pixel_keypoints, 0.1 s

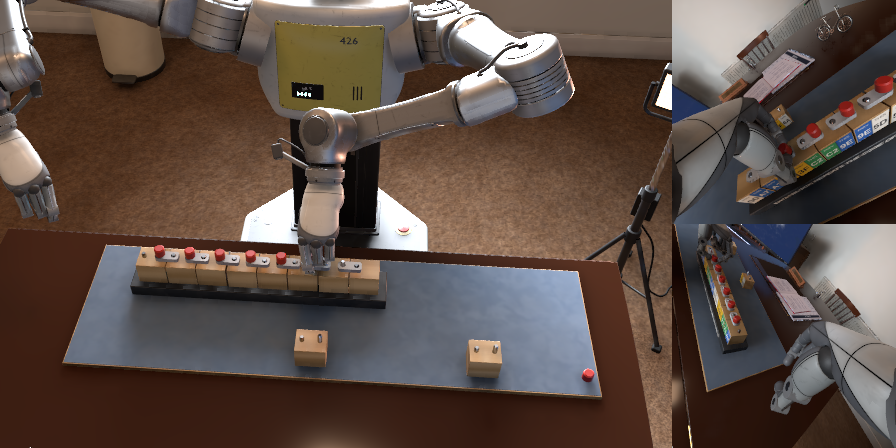R -492 -24 1309, 0 69 72, 59 59 -56, 16, tips 16 28 123, 17 74 124, 6 47 80, -11 43 71. L -41 67 1354, -1 72 69, 8 -69 72, 7, tips 17 -33 122, 19 -64 124, 7 -49 67, -11 -47 61. Base. Camera 1116, 1 -69 -72

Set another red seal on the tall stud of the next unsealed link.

R191398500206468501216488499t500500500i500500499m500500500r500500500 L475480500476546501475566499t500500500i500500500m500501501r500500500 B500500500
